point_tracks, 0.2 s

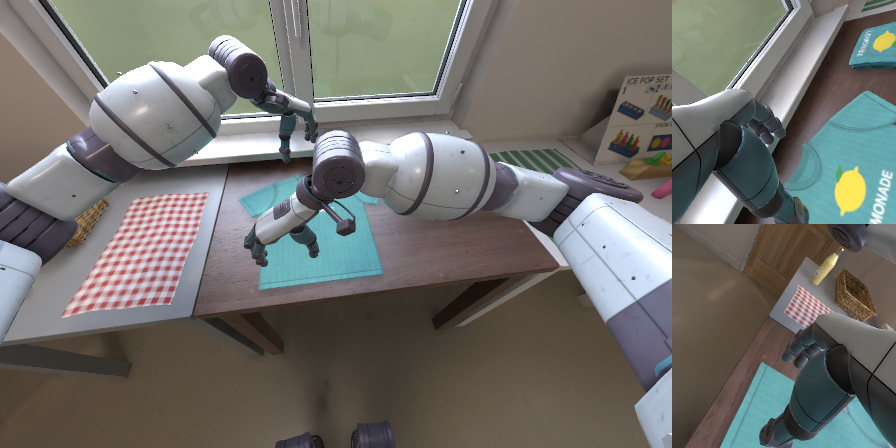R -109 70 512, 0 61 79, -99 11 -8, 93, tips 21 2 154, 30 115 155, 6 117 154. L -107 -230 659, 0 62 79, -53 67 -52, 97, tips 21 1 153, 30 -115 155, 6 -117 154. Base. Head -8 52. Camera 562, 0 -62 -79
0: (276.5, 221.2, 0.417)
1: (312.1, 250.6, 0.517)
2: (262.0, 256.5, 0.507)
3: (0.021, 0.002, 0.154)
4: (0.030, 0.115, 0.155)
5: (0.006, 0.117, 0.154)
10: (292.4, 102.3, 0.564)
11: (285.6, 154.9, 0.628)
12: (310.2, 135.6, 0.689)
13: (0.021, 0.001, 0.153)
14: (0.030, -0.115, 0.155)
15: (0.006, -0.117, 0.154)
base: (0.000, 0.000, 0.000)
head: (-0.140, 0.906)

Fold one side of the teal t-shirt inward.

0: (275.7, 223.5, 0.423)
1: (309.8, 252.3, 0.522)
2: (262.8, 257.9, 0.513)
3: (0.022, 0.004, 0.153)
4: (0.030, 0.112, 0.154)
5: (0.006, 0.113, 0.154)
10: (289.2, 108.8, 0.583)
11: (281.8, 157.5, 0.652)
12: (308.2, 141.6, 0.703)
13: (0.021, -0.003, 0.153)
14: (0.030, -0.111, 0.154)
15: (0.006, -0.112, 0.154)
head: (-0.141, 0.906)
